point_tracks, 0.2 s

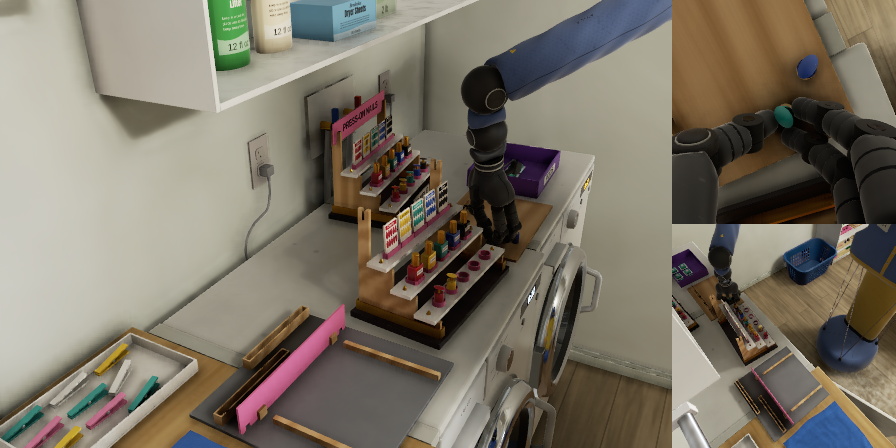R 347 24 1419, 19 77 60, 49 46 -74, 6, tips 0 -17 177, 15 16 179, -15 8 178. Camera 720, -4 -89 -46
0: (489.5, 190.1, 1.346)
1: (488.2, 230.9, 1.428)
2: (496.1, 236.5, 1.409)
3: (0.000, -0.017, 0.177)
4: (0.015, 0.016, 0.179)
5: (-0.015, 0.008, 0.178)

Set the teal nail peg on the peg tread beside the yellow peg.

0: (489.4, 187.9, 1.343)
1: (488.9, 229.6, 1.424)
2: (495.0, 233.8, 1.409)
3: (0.000, -0.012, 0.176)
4: (0.015, 0.012, 0.178)
5: (-0.015, 0.009, 0.177)
